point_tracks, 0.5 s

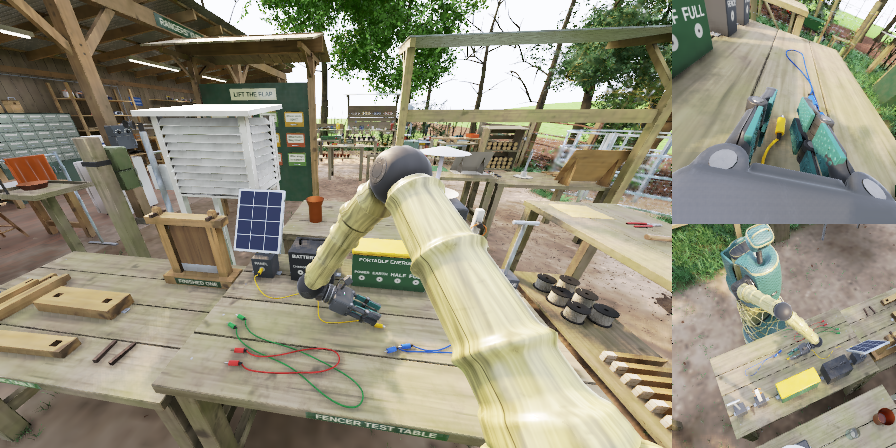R 124 299 752, 91 41 2, -18 43 -88, 31. Head -10 26. Camera 656, 0 -90 -44
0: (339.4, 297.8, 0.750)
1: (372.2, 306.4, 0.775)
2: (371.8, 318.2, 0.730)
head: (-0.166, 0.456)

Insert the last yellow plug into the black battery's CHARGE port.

0: (340.6, 305.8, 0.756)
1: (373.1, 314.3, 0.779)
2: (372.9, 325.1, 0.740)
head: (-0.163, 0.456)
